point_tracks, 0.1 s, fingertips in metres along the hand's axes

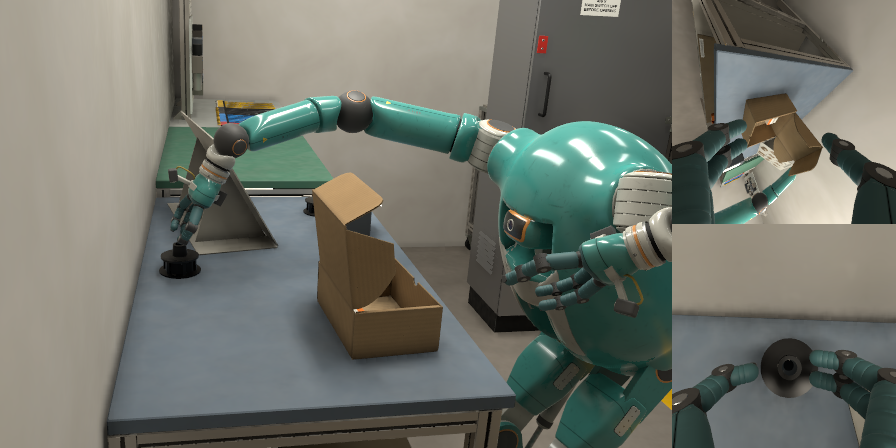R -332 29 1437, -50 85 15, -27 -32 91, 49, tips 0 -33 130, 12 32 131, -12 32 131. L 278 91 971, -75 38 54, -66 -34 -67, 82, tips 0 51 146, 12 -48 147, -12 -49 147. Base. Camera 566, 5 -95 -31
0: (204.1, 187.8, 1.420)
1: (178.2, 242.5, 1.406)
2: (176.1, 231.6, 1.468)
3 thumb: (0.000, -0.033, 0.130)
4 index: (0.012, 0.032, 0.131)
5 middle: (-0.012, 0.032, 0.131)
10: (612.2, 256.5, 0.906)
11: (513.0, 276.5, 0.937)
12: (546.8, 296.4, 1.005)
13 thumb: (0.000, 0.051, 0.146)
14 index: (0.012, -0.048, 0.147)
15 middle: (-0.012, -0.049, 0.147)
base: (0.000, 0.000, 0.000)

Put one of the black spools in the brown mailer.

0: (203.7, 197.7, 1.426)
1: (177.3, 251.6, 1.415)
2: (175.7, 240.9, 1.474)
3 thumb: (0.000, -0.029, 0.130)
4 index: (0.012, 0.028, 0.131)
5 middle: (-0.012, 0.028, 0.131)
10: (612.2, 256.7, 0.905)
11: (513.1, 276.6, 0.936)
12: (546.7, 296.5, 1.004)
14 index: (0.012, -0.049, 0.147)
15 middle: (-0.012, -0.048, 0.147)
